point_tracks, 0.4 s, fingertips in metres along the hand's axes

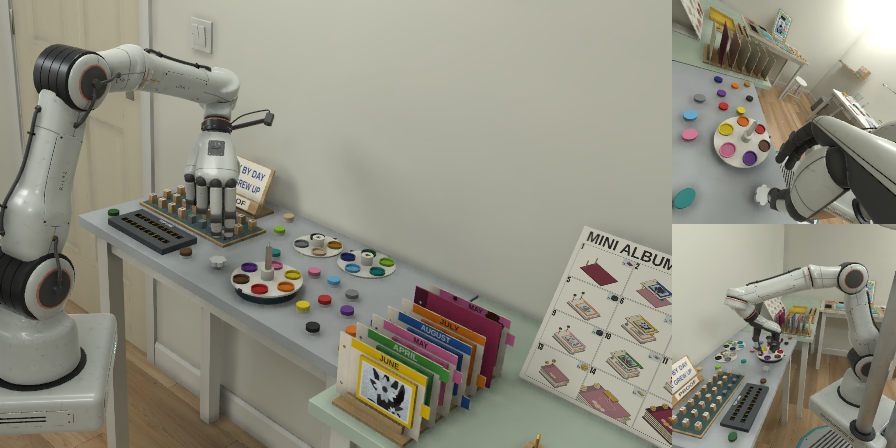R -242 0 1642, -8 91 40, 8 40 -91, 42, tips 21 35 177, 34 99 178, 9 98 178, -14 58 91, -30 57 83. Base. Camera 1595, 8 -91 -40
0: (223.3, 170.2, 1.594)
1: (223.0, 217.0, 1.670)
2: (221.6, 228.7, 1.614)
3 thumb: (0.021, 0.035, 0.177)
4 index: (0.034, 0.099, 0.178)
5 middle: (0.009, 0.098, 0.178)
6 ring: (-0.014, 0.058, 0.091)
7 little: (-0.030, 0.057, 0.083)
base: (0.000, 0.000, 0.000)

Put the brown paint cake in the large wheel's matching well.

0: (191.4, 182.1, 1.655)
1: (196.2, 227.0, 1.732)
2: (185.8, 238.0, 1.675)
5 middle: (0.009, 0.099, 0.178)
6 ring: (-0.014, 0.058, 0.094)
7 little: (-0.031, 0.056, 0.084)
